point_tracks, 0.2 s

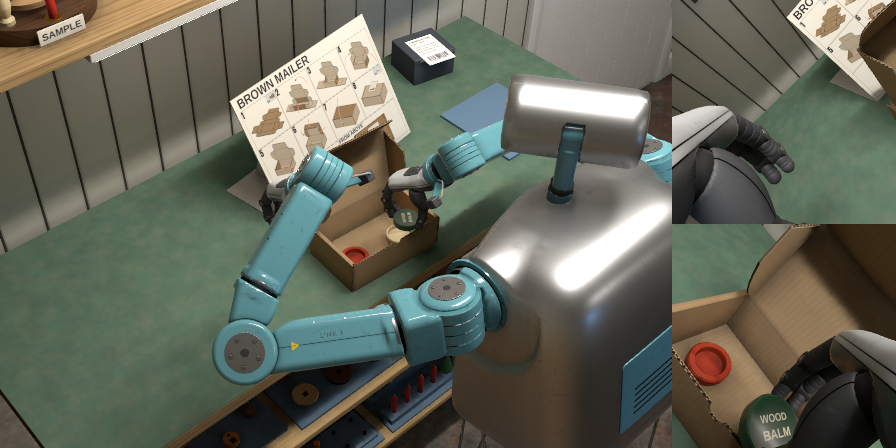R 135 -16 1896, 1 72 69, -79 -42 45, 45, tips 15 13 125, 21 73 125, 4 73 126. L -74 9 1612, 1 73 69, 66 52 -55, 50, tips 15 -15 125, 21 -79 126, 4 -79 125. Base. Camera 2197, -1 -72 -69
0: (406.0, 168.7, 1.813)
1: (417.5, 222.0, 1.882)
2: (390.3, 208.3, 1.911)
3: (0.015, 0.013, 0.125)
4: (0.021, 0.073, 0.125)
5: (0.004, 0.073, 0.126)
10: (287.6, 174.1, 1.530)
11: (303.8, 239.5, 1.593)
12: (277.5, 217.9, 1.631)
13: (0.015, -0.015, 0.125)
14: (0.021, -0.079, 0.126)
15: (0.004, -0.079, 0.125)
base: (0.000, 0.000, 0.000)

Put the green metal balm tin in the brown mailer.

0: (384.7, 172.0, 1.819)
1: (393.5, 223.7, 1.890)
2: (373.3, 212.7, 1.914)
3: (0.016, 0.030, 0.123)
4: (0.021, 0.063, 0.123)
5: (0.004, 0.066, 0.123)
10: (287.6, 174.1, 1.529)
11: (303.9, 239.5, 1.593)
12: (277.5, 217.7, 1.631)
13: (0.015, -0.014, 0.125)
